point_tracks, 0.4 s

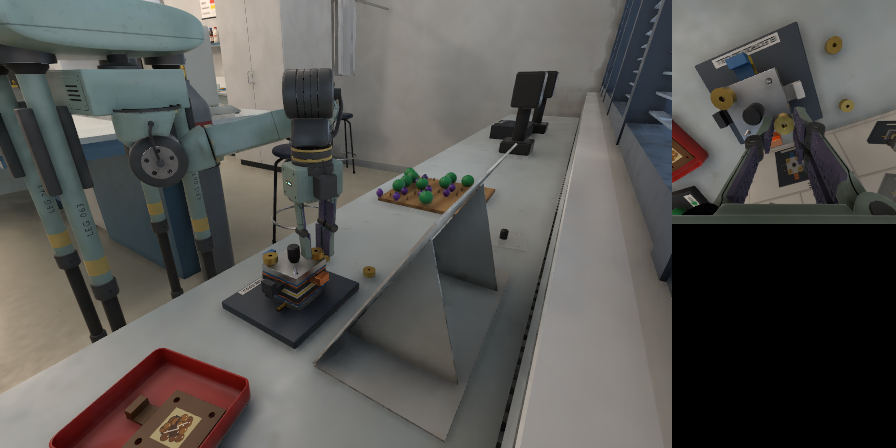R -36 37 576, 1 91 42, 82 -25 51, 24. Base. Camera 386, -1 -91 -42
0: (311.9, 177.8, 0.526)
1: (303.4, 247.8, 0.565)
2: (325.2, 240.7, 0.588)
base: (0.000, 0.000, 0.000)

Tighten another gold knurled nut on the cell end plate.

0: (311.9, 178.4, 0.526)
1: (303.5, 247.1, 0.569)
2: (325.5, 242.4, 0.584)
